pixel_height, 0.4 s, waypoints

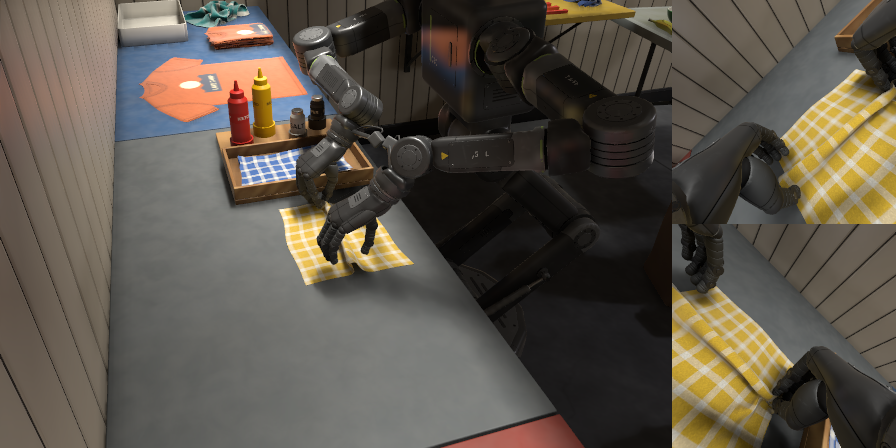R -39 666 1037, -2 100 -1, -89 -3 -46, 0, tips 14 33 123, 21 46 124, 4 44 125, -13 47 122, -27 49 109. L 25 644 842, -1 100 0, 99 1 13, 44, tips 15 -17 124, 21 -76 126, 4 -76 125, -12 -77 122, -28 -79 109. Base. Camera 688, 0 57 82, 100 0 0

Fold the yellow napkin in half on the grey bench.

R317202020t502510497i499493497m501498499r500500500l500501500 L350250040500500500499t500500500i500500500m500500500r500500500l500500500 B500500500
